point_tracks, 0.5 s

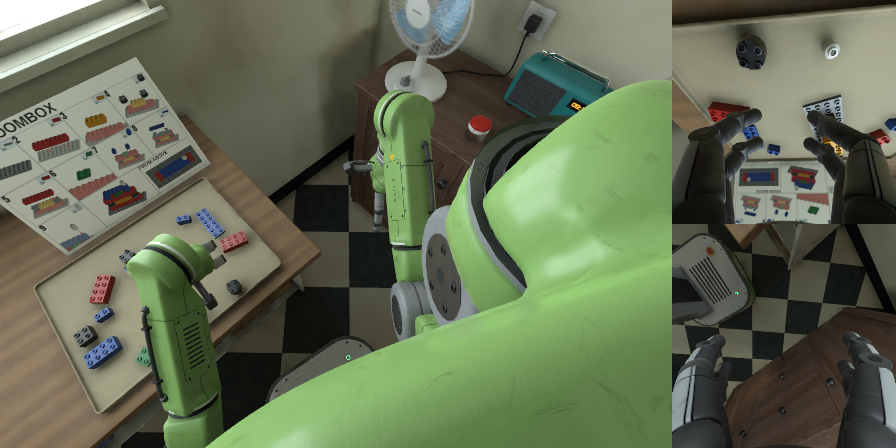R 102 -59 731, -3 44 90, -10 -89 44, 126, tips 18 -74 147, 18 74 147, -18 74 147, -18 -74 147. L -307 96 689, -25 14 96, -79 54 -29, 50, tips 18 33 147, 18 -33 147, -18 -33 146, -18 32 147. Base. Camera 1538, 0 -46 -89
0: (387.7, 166.5, 0.624)
1: (383.9, 225.6, 0.699)
2: (373.5, 171.9, 0.763)
3: (0.018, -0.074, 0.147)
4: (0.018, 0.074, 0.147)
5: (-0.018, 0.074, 0.147)
6: (-0.018, -0.074, 0.147)
10: (184.4, 266.5, 0.574)
11: (180.9, 276.2, 0.679)
12: (210.1, 257.6, 0.699)
13: (0.018, 0.033, 0.147)
14: (0.018, -0.033, 0.147)
15: (-0.018, -0.033, 0.146)
16: (-0.018, 0.032, 0.147)
base: (0.000, 0.000, 0.000)

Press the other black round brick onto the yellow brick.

0: (387.8, 166.7, 0.623)
1: (383.9, 225.7, 0.699)
2: (373.6, 171.9, 0.763)
10: (216.5, 279.7, 0.593)
11: (210.9, 284.7, 0.702)
12: (240.1, 269.9, 0.718)
13: (0.018, 0.034, 0.147)
16: (-0.018, 0.032, 0.146)
